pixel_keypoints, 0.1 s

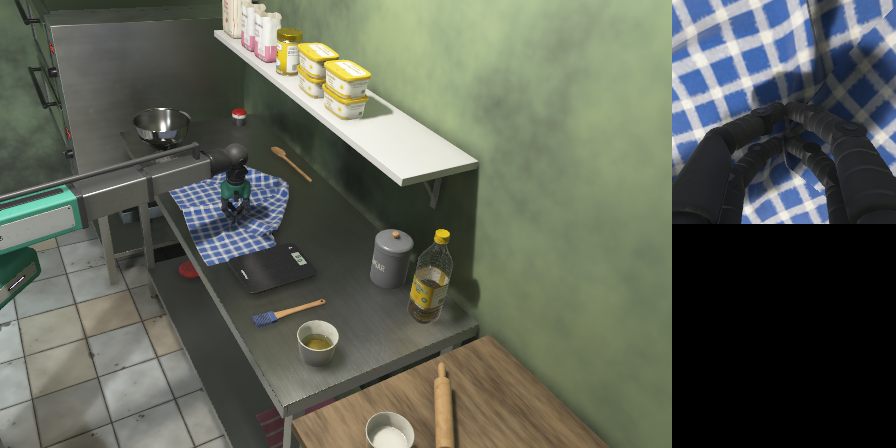R -329 -39 1806, -14 66 74, 98 -3 21, 0, tips 18 -5 148, 18 8 148, -18 8 148, -18 -8 148. Camera 1039, 9 -82 -56

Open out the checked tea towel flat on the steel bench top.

Rt500508497i500489496m500489496r500512496
